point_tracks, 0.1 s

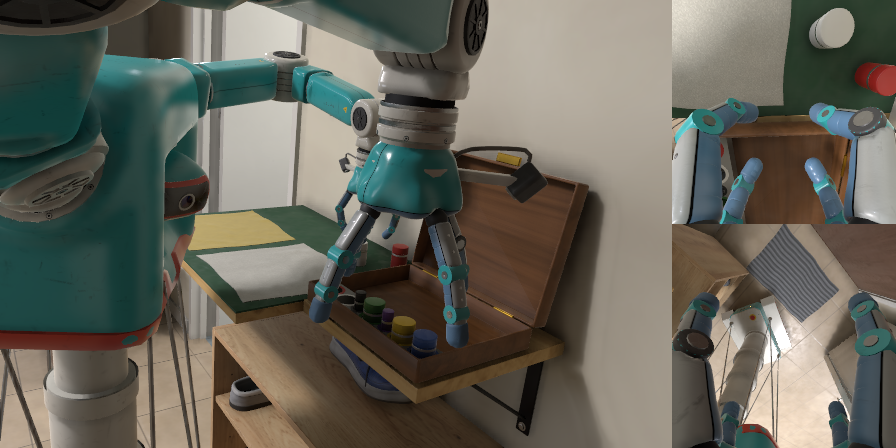R 49 58 475, -9 96 28, -84 8 -54, 126, tips 0 -73 123, 72 0 123, 0 72 123, -72 0 123. L 58 12 1090, -6 93 35, 22 -33 92, 61, tips 0 37 123, 37 0 123, 0 -37 123, -37 0 123. Base. Camera 427, 8 -95 -29
0: (412.6, 149.5, 0.442)
1: (458.4, 281.3, 0.514)
2: (319.3, 307.3, 0.436)
3: (0.000, -0.073, 0.123)
4: (0.072, 0.000, 0.123)
5: (0.000, 0.072, 0.123)
6: (-0.072, 0.000, 0.123)
10: (370.5, 168.0, 1.048)
11: (368.9, 222.2, 1.127)
12: (361.5, 236.6, 1.053)
13: (0.000, 0.037, 0.123)
14: (0.037, 0.000, 0.123)
15: (0.000, -0.037, 0.123)
16: (-0.037, 0.000, 0.123)
base: (0.000, 0.000, 0.000)

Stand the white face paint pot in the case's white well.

0: (412.7, 149.6, 0.442)
1: (458.6, 281.4, 0.514)
2: (319.4, 307.5, 0.436)
10: (369.3, 161.6, 1.099)
11: (367.0, 214.8, 1.175)
12: (359.8, 227.0, 1.101)
